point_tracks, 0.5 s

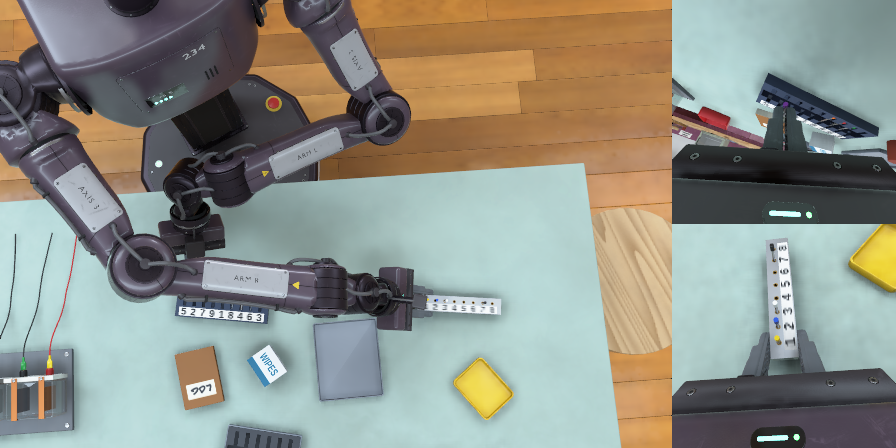R 170 150 1305, 66 16 73, -5 99 -16, 30. L -264 97 1284, -6 81 59, 95 -14 29, 2. Base. Camera 1332, 1 -16 -99
0: (386.2, 297.0, 1.217)
1: (424.8, 288.8, 1.309)
2: (423.9, 315.0, 1.301)
10: (190.1, 223.2, 1.213)
11: (200.0, 274.0, 1.287)
12: (188.1, 275.9, 1.281)
base: (0.000, 0.000, 0.000)

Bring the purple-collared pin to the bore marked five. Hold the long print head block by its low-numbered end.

0: (386.4, 296.7, 1.217)
1: (424.8, 296.1, 1.307)
2: (424.5, 307.3, 1.304)
10: (245.2, 186.6, 1.199)
11: (250.3, 238.3, 1.277)
12: (242.8, 243.2, 1.263)
